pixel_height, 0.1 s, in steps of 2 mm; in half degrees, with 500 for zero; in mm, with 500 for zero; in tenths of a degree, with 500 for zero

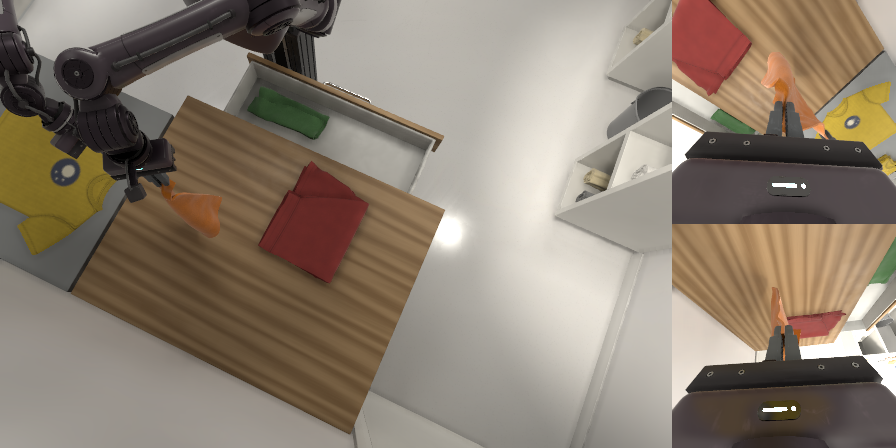R -512 878 337, 46 84 -28, 51 0 86, 3. L -355 768 244, -4 100 -8, -98 -5 -19, 4. Base. Camera 2011, 0 98 19, 100 0 0

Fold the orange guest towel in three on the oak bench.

R110156572505497509497 L161183619502483501496 B500500500
